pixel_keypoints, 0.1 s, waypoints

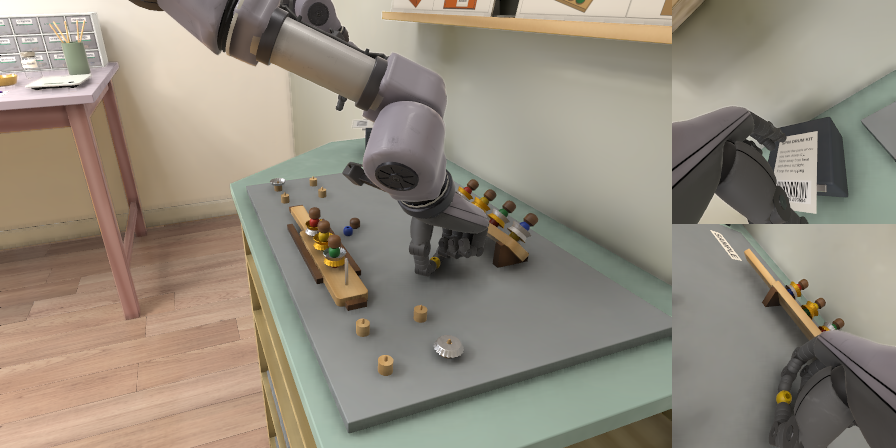R 138 62 629, 2 90 44, 72 -32 62, 3, tips 16 33 108, 22 57 109, 5 44 72, -11 40 63, -27 37 57. L 62 -280 1057, 2 90 45, -90 22 -39, 96, tips 15 12 123, 26 -105 124, 5 -106 125, -16 -106 122, -40 -102 103. Base. Camera 351, -2 -90 -45

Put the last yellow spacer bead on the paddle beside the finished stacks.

R606436491596563494604556489t501504499i500497498m500500498r500500498l500500498 L526235500 B500499500
